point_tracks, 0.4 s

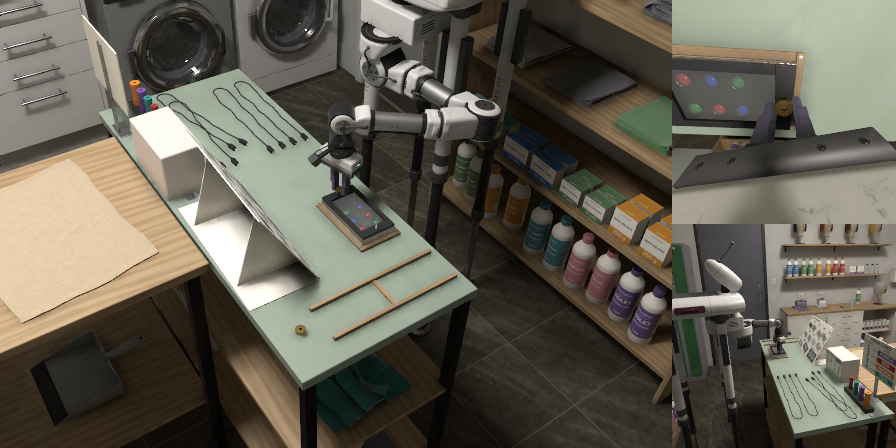R 11 -97 1930, -2 73 68, -77 -45 46, 24. Base. Camera 1287, 2 -74 -68
0: (340.2, 151.0, 1.849)
1: (345.6, 190.3, 1.920)
2: (333.0, 183.4, 1.940)
base: (0.000, 0.000, 0.000)

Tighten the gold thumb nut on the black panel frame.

0: (340.0, 151.0, 1.848)
1: (340.8, 189.1, 1.923)
2: (337.6, 184.6, 1.937)
base: (0.000, 0.000, 0.001)
